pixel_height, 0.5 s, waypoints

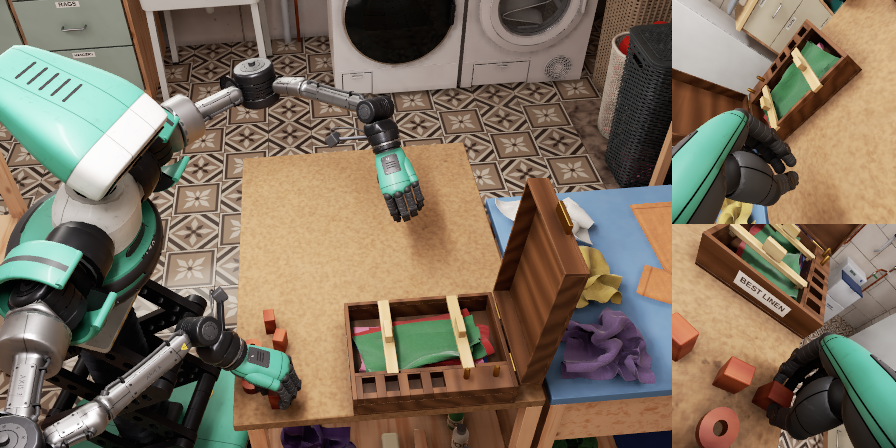R -157 1125 726, 1 100 -1, 100 -1 -1, 20, tips 15 28 124, 21 63 126, 4 63 126, -13 61 122, -28 65 109. L 92 1029 1085, 25 97 -3, -11 6 99, 4, tips 15 -38 125, 21 -56 125, 4 -56 125, -12 -57 121, -27 -59 109. Base. Camera 1171, -3 70 72, 100 4 0

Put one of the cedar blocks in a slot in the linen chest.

R274388046500500500483t502518495i499490497m500496498r500496500l500494500 L398212142500500500501t500500500i500500500m500500500r500500500l500500500 B500500500
